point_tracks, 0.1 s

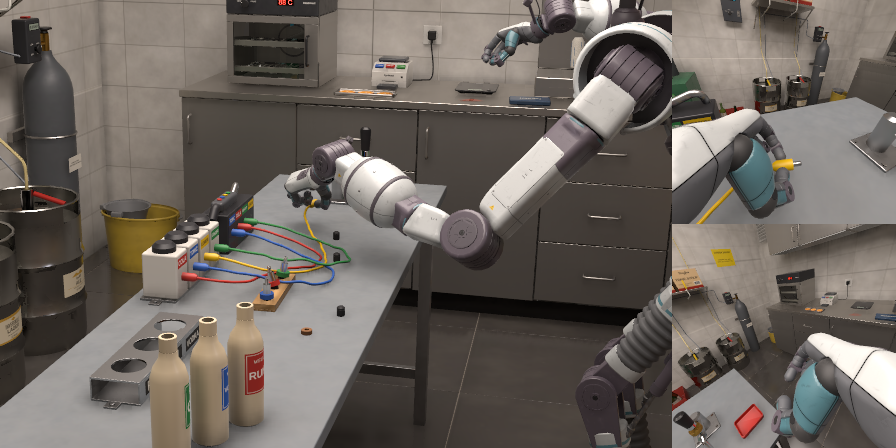R 444 -467 3010, -64 77 6, -25 -28 93, 14, tips 24 34 133, 26 82 135, 9 54 92. L -63 -45 2748, 19 65 73, 93 11 -34, 2, tips 24 -40 133, 28 -72 135, 9 -54 80. Base. Camera 1586, 1 -96 -28
0: (513.7, 31.4, 3.003)
1: (489.2, 64.2, 2.995)
2: (484.8, 62.6, 3.026)
3: (0.024, 0.034, 0.133)
4: (0.026, 0.082, 0.135)
5: (0.009, 0.054, 0.092)
10: (301.4, 175.4, 2.660)
11: (315.1, 206.7, 2.745)
12: (307.4, 205.8, 2.752)
13: (0.024, -0.040, 0.133)
14: (0.028, -0.072, 0.135)
15: (0.009, -0.054, 0.080)
base: (0.000, 0.000, 0.000)

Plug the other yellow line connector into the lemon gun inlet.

0: (513.7, 31.4, 3.003)
1: (489.3, 64.2, 2.995)
2: (484.8, 62.6, 3.026)
4: (0.026, 0.083, 0.135)
10: (301.0, 173.1, 2.654)
11: (310.7, 204.7, 2.742)
12: (303.4, 204.0, 2.746)
13: (0.025, -0.050, 0.129)
14: (0.029, -0.063, 0.130)
15: (0.009, -0.055, 0.079)
